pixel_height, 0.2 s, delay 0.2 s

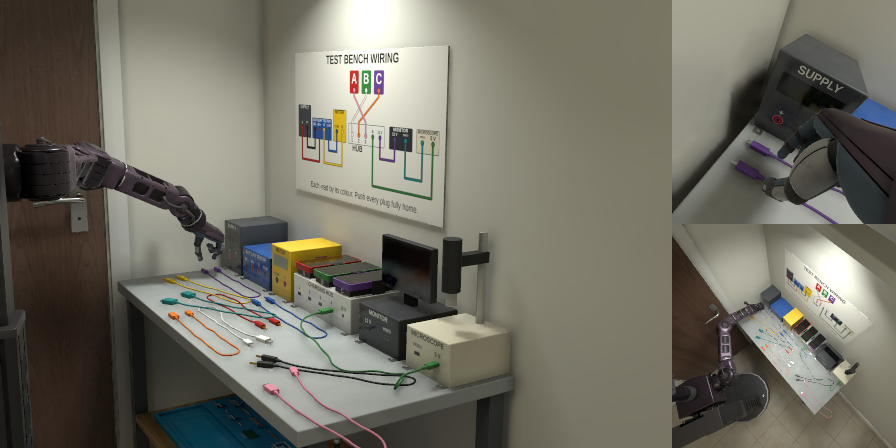R -338 469 1987, -16 95 26, 86 0 51, 14, tips 13 20 105, 13 57 106, 6 37 63, -8 33 56, -18 33 50. Base. Camera 523, 0 19 98, 100 0 0

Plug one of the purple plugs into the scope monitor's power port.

R206260039501500500490t500507498i501492498m500500499r500501498l501500499 B500500500
